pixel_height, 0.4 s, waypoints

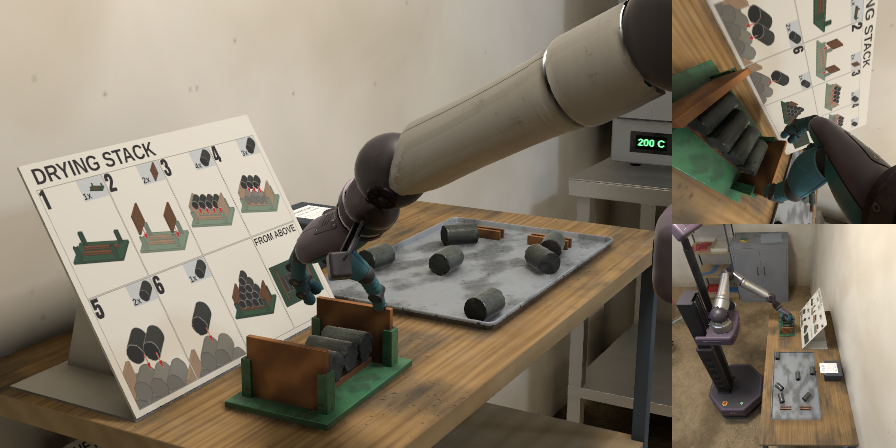R 6 406 1251, 27 83 49, -87 0 49, 74, tips 15 2 125, 24 91 126, 7 91 125, -10 41 65, -21 39 59. Base. Camera 502, 0 25 97, 100 1 0

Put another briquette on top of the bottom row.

R422248114481531515501t500500500i500500500m500500500r500499501l500500500 B500500500
